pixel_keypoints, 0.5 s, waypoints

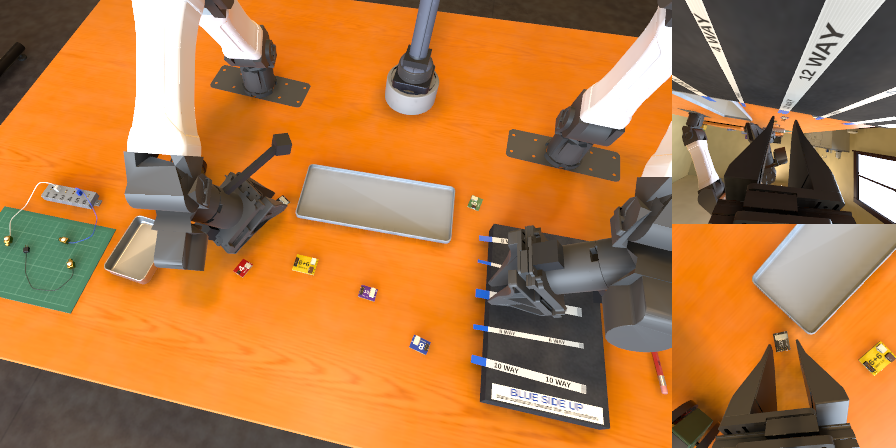R -101 -40 705, 36 16 92, 67 64 -37, 31. L 229 97 601, -72 21 66, -20 85 -48, 25. Camera 620, -1 -49 -87

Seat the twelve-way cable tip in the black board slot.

R396441499431451498448477501 L753585500
